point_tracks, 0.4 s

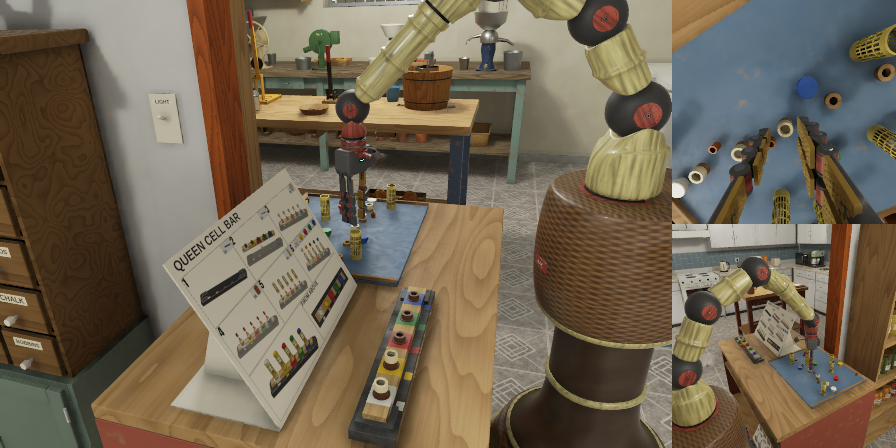R 51 -28 1336, 4 91 42, -71 32 -63, 33. Base. Camera 595, -4 -91 -42
0: (353.2, 168.8, 1.286)
1: (361.2, 209.4, 1.353)
2: (347.4, 215.6, 1.320)
base: (0.000, 0.000, 0.000)

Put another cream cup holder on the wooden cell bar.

0: (353.3, 171.7, 1.288)
1: (361.2, 212.1, 1.355)
2: (347.4, 218.4, 1.322)
